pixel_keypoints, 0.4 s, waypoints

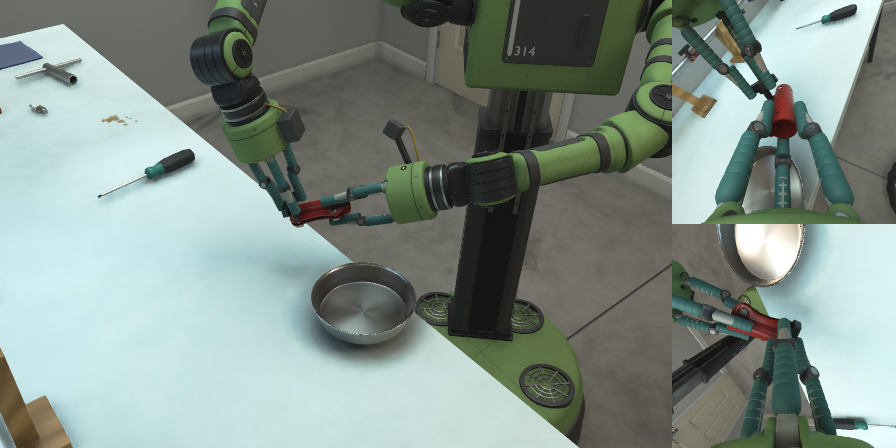R -65 -34 996, 35 78 51, -67 59 -44, 24. L -1 -26 1011, -92 15 37, 22 -59 78, 27. Camera 712, 0 -80 -60

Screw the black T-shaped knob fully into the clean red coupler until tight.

R420361498461462487448469509 L577452500500466489497478510
